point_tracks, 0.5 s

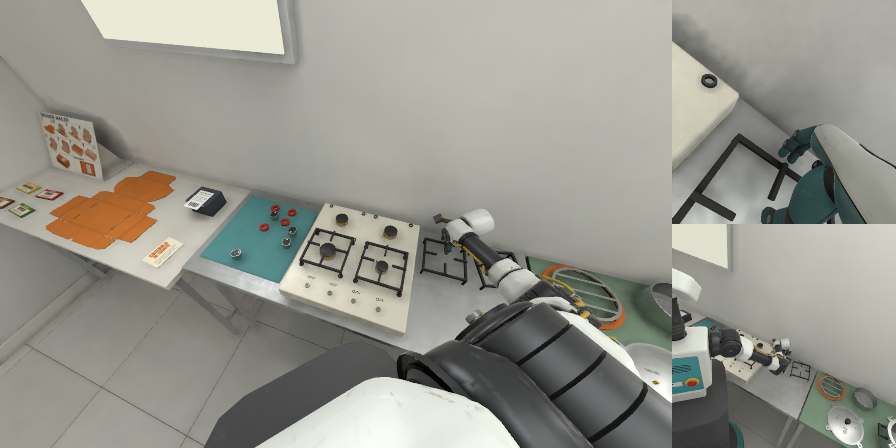R 430 80 873, -4 77 64, 31 -60 74, 62, tips 15 9 124, 24 85 125, 7 86 125, -10 40 66, -21 39 59. Base. Head -26 49. Camera 760, 0 -66 -75
0: (457.2, 219.7, 0.796)
1: (445.8, 250.9, 0.843)
2: (444.7, 236.8, 0.903)
3: (0.015, 0.009, 0.124)
4: (0.024, 0.085, 0.125)
5: (0.007, 0.086, 0.125)
6: (-0.010, 0.040, 0.066)
7: (-0.021, 0.039, 0.059)
base: (0.000, 0.000, 0.000)
head: (-0.451, 0.851)

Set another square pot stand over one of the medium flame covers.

0: (456.5, 220.9, 0.801)
1: (445.2, 251.2, 0.850)
2: (444.2, 238.3, 0.905)
3: (0.015, 0.015, 0.124)
4: (0.024, 0.079, 0.125)
5: (0.007, 0.081, 0.125)
7: (-0.021, 0.039, 0.060)
